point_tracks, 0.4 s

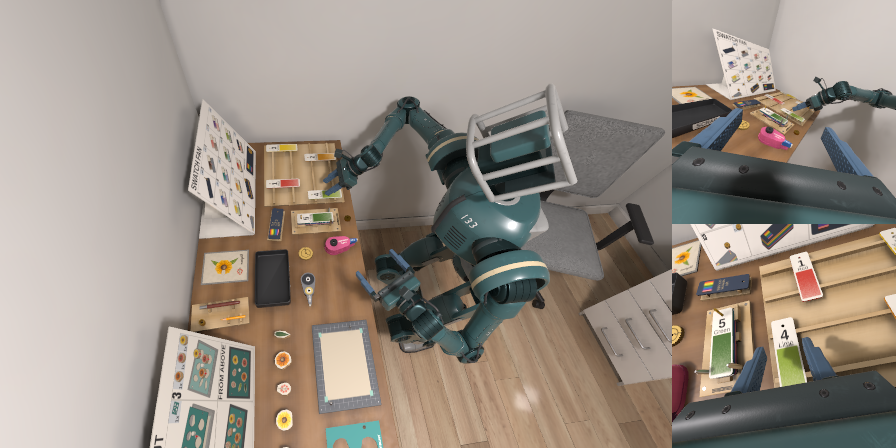R -32 -143 1225, -73 45 52, -13 -83 54, 51. L 116 116 918, -56 -67 48, 82 -49 29, 110. Base. Camera 1004, 7 -55 -83
0: (350.5, 168.6, 1.162)
1: (327.8, 192.6, 1.206)
2: (325.7, 178.3, 1.244)
10: (403.4, 296.4, 0.861)
11: (393.0, 252.0, 0.937)
12: (357.1, 275.8, 0.900)
base: (0.000, 0.000, 0.000)

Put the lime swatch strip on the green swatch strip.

0: (344.5, 172.7, 1.177)
1: (322.2, 196.3, 1.220)
2: (320.4, 182.0, 1.258)
